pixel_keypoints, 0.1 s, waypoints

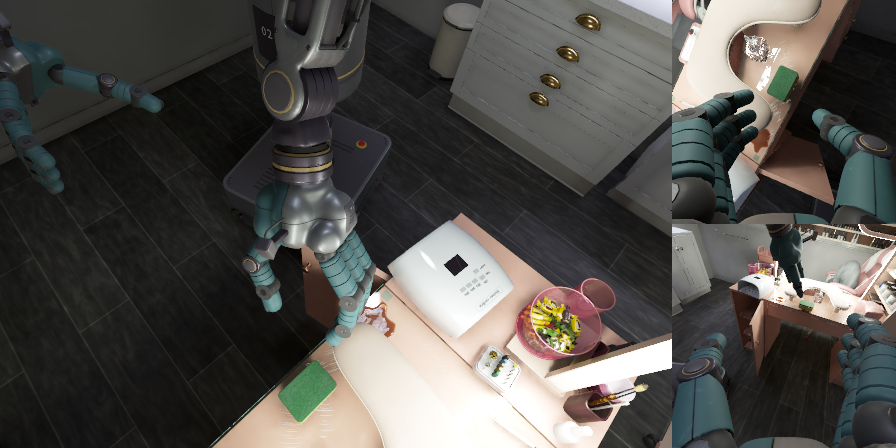R -434 -169 683, 80 59 7, -44 67 -59, 202, tips 0 -119 232, 37 116 235, 0 116 235, -37 116 235. L -49 140 624, -1 90 44, -94 -16 31, 99, tips 0 66 232, 37 -62 235, 0 -62 235, -37 -62 235. Camera 1534, 5 -52 -85

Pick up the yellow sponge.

R210302500310319500212414500 L449538514430628497493636505t500501500i500500500m500500500r500500500
